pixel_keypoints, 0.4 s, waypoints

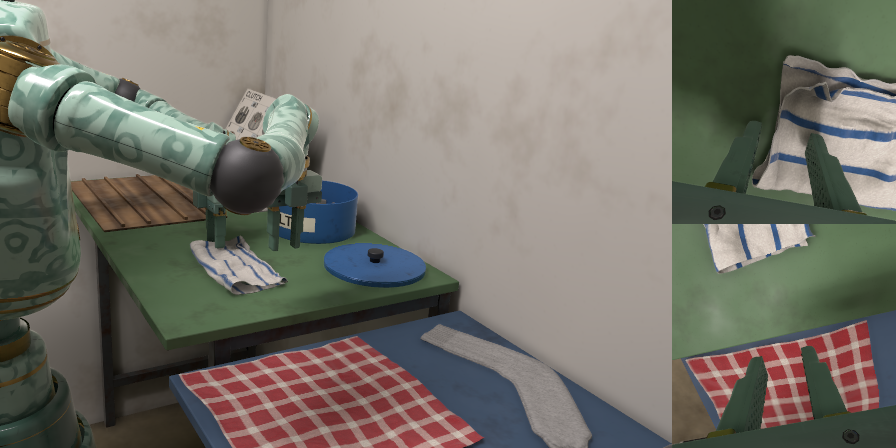R -90 31 1154, -7 94 32, 86 -10 50, 30. L -262 33 1446, -4 96 27, 51 26 -82, 39. Base. Camera 537, 7 -94 -32

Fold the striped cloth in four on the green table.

R451425500435527500461522500 L379450502385535502376526499
